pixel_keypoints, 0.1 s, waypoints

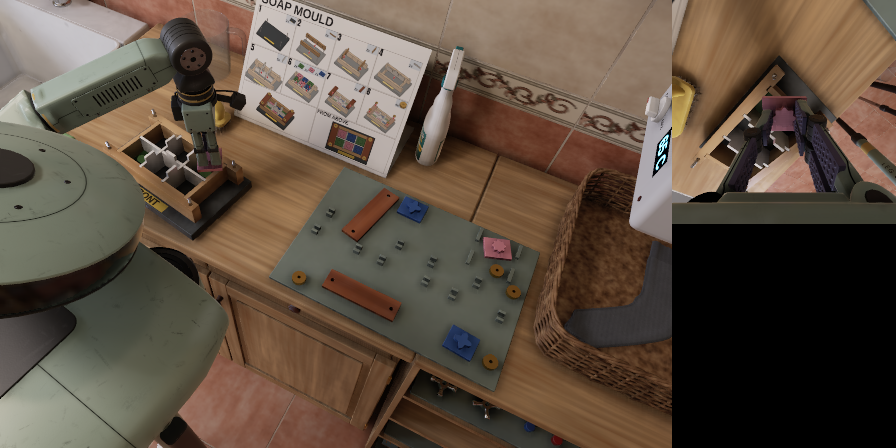R -258 -148 1017, -6 57 82, 15 82 -56, 28. Base. Camera 911, 7 -56 -82

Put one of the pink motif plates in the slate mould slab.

R340299522350363512353373529 B500500500
